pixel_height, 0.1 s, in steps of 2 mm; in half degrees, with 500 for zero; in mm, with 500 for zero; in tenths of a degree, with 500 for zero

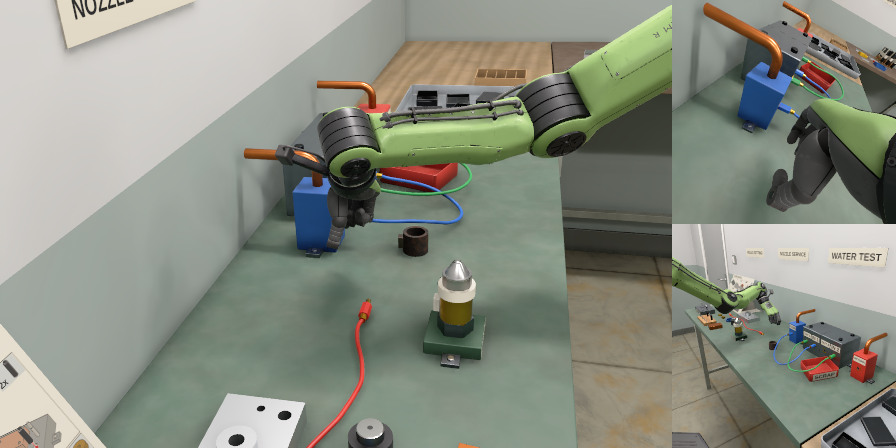R -16 477 899, -16 99 3, 28 2 96, 25, tips 17 19 106, 16 74 108, 6 43 74, -10 40 66. Base. Camera 1417, -2 45 89, 100 5 0

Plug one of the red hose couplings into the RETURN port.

R340237470500500500501t500500501i500500500m500500500r500500500 B502500554
